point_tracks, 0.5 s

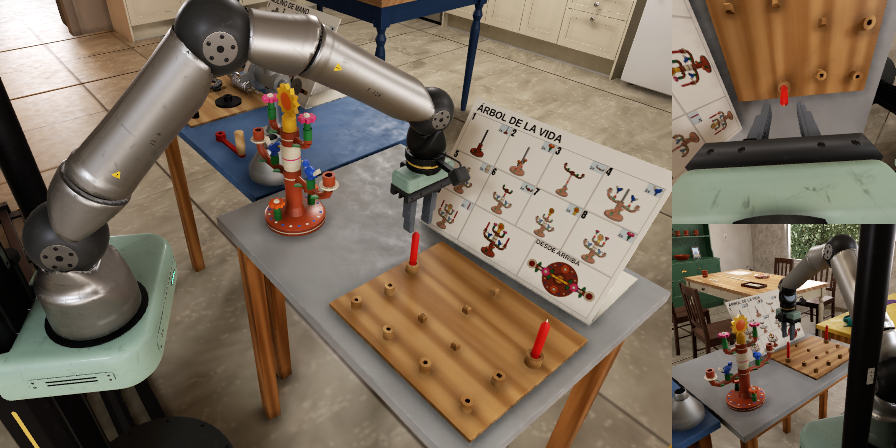R 156 -6 964, 1 80 60, -80 36 -47, 36. Base. Camera 1514, -1 -80 -60
0: (423.0, 164.9, 0.891)
1: (427.6, 214.4, 0.977)
2: (406.1, 225.1, 0.951)
base: (0.000, 0.000, 0.000)

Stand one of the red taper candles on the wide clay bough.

0: (420.3, 185.8, 0.918)
1: (423.1, 233.2, 1.001)
2: (405.9, 242.1, 0.979)
